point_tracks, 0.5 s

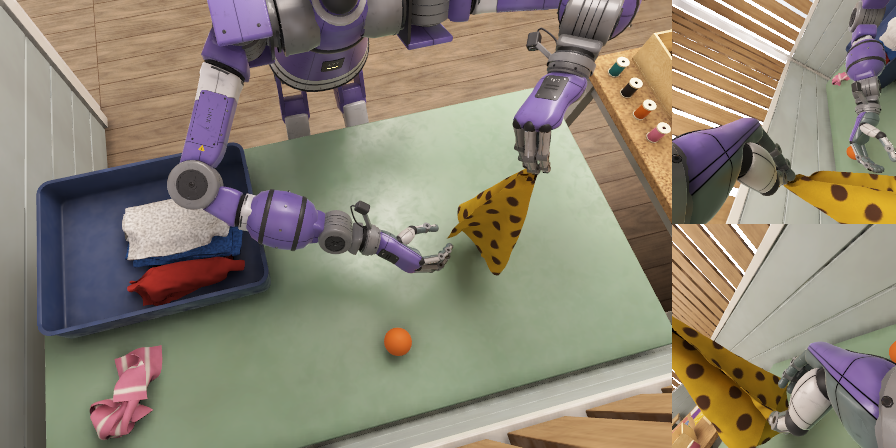R 218 31 944, 85 -33 41, 47 82 -33, 34, tips 15 23 124, 21 71 125, 4 72 125, -12 72 122. L 313 -99 723, 14 82 56, 73 -46 50, 0, tips 11 -48 121, 21 -44 123, 2 -51 126, -12 -47 121. Base. Camera 1040, 1 -37 -93
0: (393.0, 258.3, 0.895)
1: (431.6, 227.2, 0.953)
2: (445.6, 248.5, 0.935)
3: (0.015, 0.023, 0.124)
4: (0.021, 0.071, 0.125)
5: (0.004, 0.072, 0.125)
6: (-0.012, 0.072, 0.122)
10: (537.4, 88.8, 0.656)
11: (532.0, 159.6, 0.728)
12: (525.6, 164.5, 0.718)
13: (0.011, -0.048, 0.121)
14: (0.021, -0.044, 0.123)
15: (0.002, -0.051, 0.126)
16: (-0.012, -0.047, 0.121)
base: (0.000, 0.000, 0.000)

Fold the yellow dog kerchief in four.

0: (407.9, 252.2, 0.909)
1: (445.1, 222.2, 0.967)
2: (459.0, 242.9, 0.949)
3: (0.015, 0.022, 0.125)
4: (0.021, 0.072, 0.126)
5: (0.004, 0.071, 0.125)
10: (537.3, 88.7, 0.656)
11: (531.8, 159.5, 0.728)
12: (525.5, 164.4, 0.718)
13: (0.019, -0.069, 0.110)
14: (0.019, -0.033, 0.117)
15: (0.005, -0.042, 0.120)
16: (-0.012, -0.047, 0.122)
